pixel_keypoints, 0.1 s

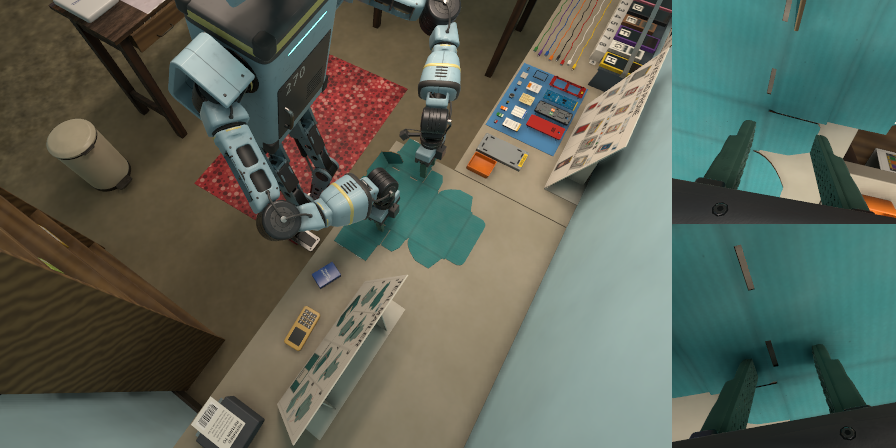R 161 -9 1205, 17 48 86, 57 -76 32, 50. L 302 -185 1228, 12 51 85, 56 -74 37, 50. Base. Camera 1120, -3 -40 -92

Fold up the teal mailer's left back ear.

R545468509542509508553484508 L594378500595405500585427500 B500500500
